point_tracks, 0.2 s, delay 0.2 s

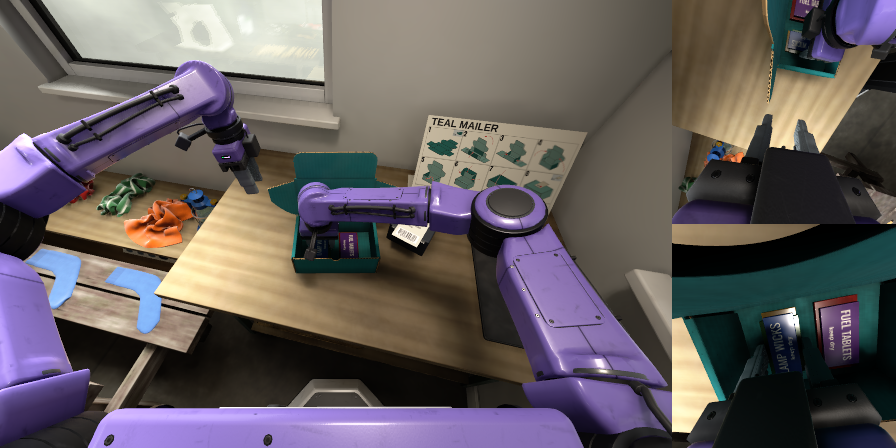R -43 54 709, 0 47 88, 100 0 1, 49. L -196 -98 580, 13 62 77, 0 78 -63, 33. Base. Head 0 52. Camera 636, 0 -62 -79
0: (318.0, 222.2, 0.603)
1: (308.3, 241.8, 0.709)
2: (332.3, 241.7, 0.710)
10: (229.0, 136.3, 0.487)
11: (249.9, 189.5, 0.563)
12: (254.6, 174.3, 0.597)
base: (0.000, 0.000, 0.000)
head: (-0.001, 0.908)

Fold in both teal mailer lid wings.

0: (317.9, 218.1, 0.588)
1: (308.2, 238.7, 0.694)
2: (332.4, 238.7, 0.694)
